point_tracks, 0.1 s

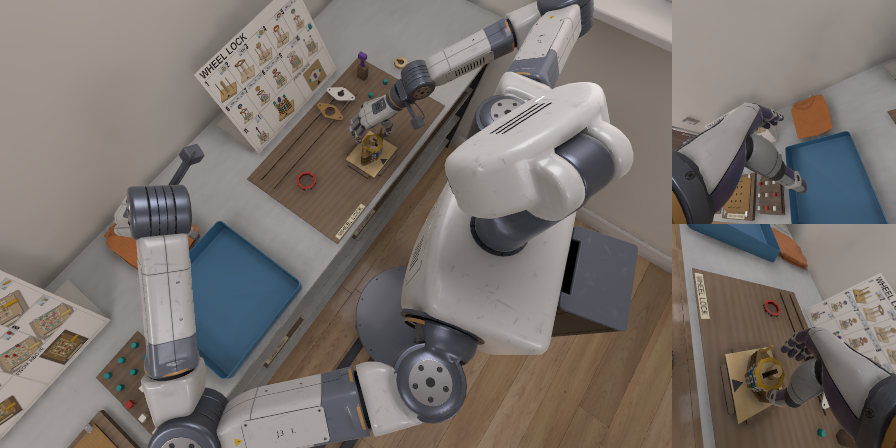R 107 -257 1073, 4 32 95, -99 16 -1, 65, tips 15 7 124, 21 87 125, 4 86 125, -13 87 122, -28 88 109. L -318 0 688, 3 33 94, 93 34 -15, 96, tips 15 12 123, 21 -106 124, 4 -106 125, -13 -107 122, -28 -104 102. Base. Camera 1880, -3 -33 -94
0: (374.0, 110.2, 0.959)
1: (385.7, 132.9, 1.073)
2: (357.2, 137.5, 1.072)
3: (0.015, 0.007, 0.124)
4: (0.021, 0.087, 0.125)
5: (0.004, 0.086, 0.125)
6: (-0.013, 0.087, 0.122)
7: (-0.028, 0.088, 0.109)
10: (129.7, 197.4, 0.575)
11: (192.4, 233.5, 0.679)
12: (139.4, 212.6, 0.697)
13: (0.015, 0.012, 0.123)
14: (0.021, -0.106, 0.124)
15: (0.004, -0.106, 0.125)
16: (-0.013, -0.107, 0.122)
17: (-0.028, -0.104, 0.102)
base: (0.000, 0.000, 0.000)

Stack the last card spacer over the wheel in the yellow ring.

0: (366.1, 93.7, 0.939)
1: (378.0, 116.6, 1.055)
2: (350.1, 124.7, 1.050)
7: (-0.028, 0.090, 0.109)
10: (129.6, 197.4, 0.575)
11: (192.3, 233.6, 0.679)
12: (139.4, 212.6, 0.697)
